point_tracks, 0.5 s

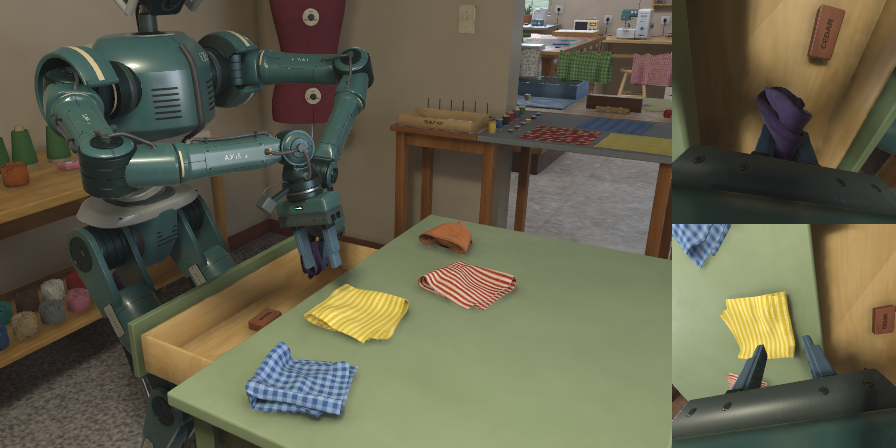R -26 66 1157, 23 95 23, -80 5 59, 50. L -43 85 1425, -4 92 39, -83 -25 50, 20. Base. Camera 1362, -2 -94 -35
0: (304.4, 195.7, 1.130)
1: (336.4, 259.2, 1.136)
2: (305.6, 260.0, 1.178)
10: (317.3, 210.9, 1.378)
11: (308.2, 258.8, 1.435)
12: (322.8, 263.8, 1.415)
base: (0.000, 0.000, 0.000)

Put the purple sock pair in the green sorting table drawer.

0: (304.4, 195.9, 1.130)
1: (336.3, 259.4, 1.137)
2: (305.5, 260.2, 1.178)
10: (315.9, 218.3, 1.385)
11: (306.9, 265.7, 1.441)
12: (320.5, 270.5, 1.423)
